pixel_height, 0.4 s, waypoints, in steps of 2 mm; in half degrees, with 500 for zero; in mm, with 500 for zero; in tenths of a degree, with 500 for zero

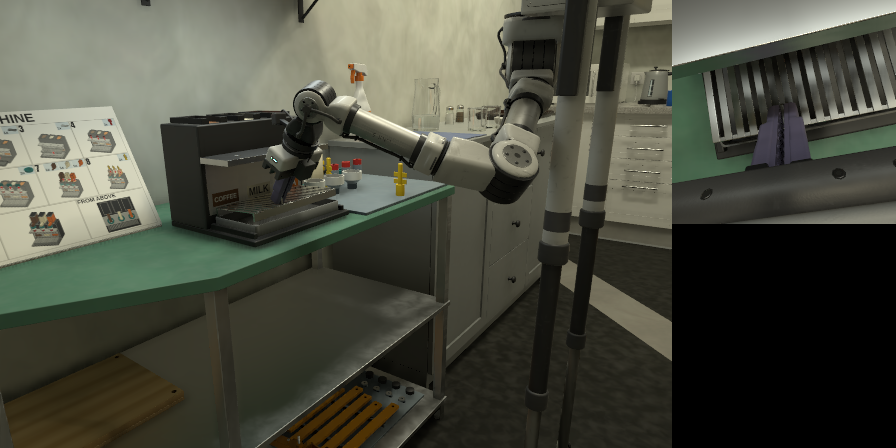R -124 221 1006, -38 85 37, 63 -5 77, 3. Base. Camera 1103, -1 27 96, 100 3 0

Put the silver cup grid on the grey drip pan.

R277200436505500504497 B500500500
